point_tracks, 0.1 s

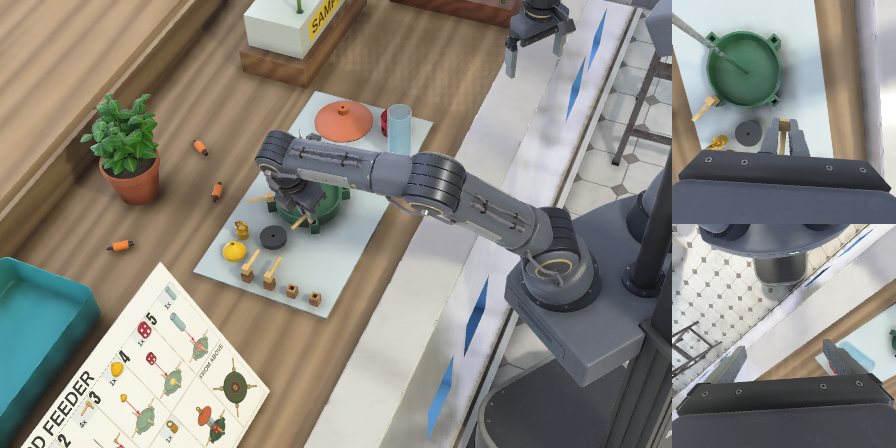R 409 -337 1906, 6 64 76, -87 42 -28, 110. L -57 -26 1893, 22 46 86, 77 45 -44, 13. Base. Camera 2536, -6 -64 -77
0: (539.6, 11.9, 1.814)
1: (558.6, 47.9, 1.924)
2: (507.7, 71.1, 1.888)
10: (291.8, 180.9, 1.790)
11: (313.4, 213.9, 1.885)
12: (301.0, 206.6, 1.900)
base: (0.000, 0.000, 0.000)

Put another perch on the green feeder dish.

0: (539.5, 11.9, 1.814)
1: (558.5, 48.0, 1.924)
2: (507.6, 71.1, 1.888)
10: (294.7, 179.3, 1.794)
11: (313.7, 210.0, 1.894)
12: (301.9, 205.3, 1.904)
